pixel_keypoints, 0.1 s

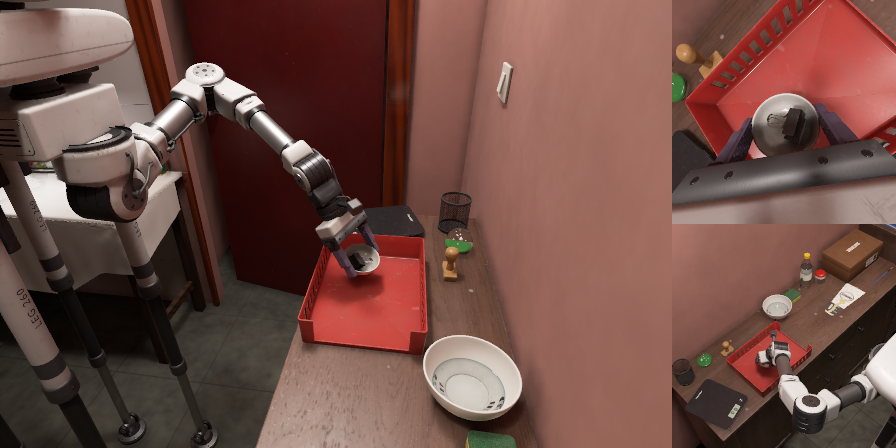R 59 79 891, 49 83 26, -58 53 -62, 83. Camera 592, -3 -86 -50

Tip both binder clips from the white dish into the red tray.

R503490486536536500514576512
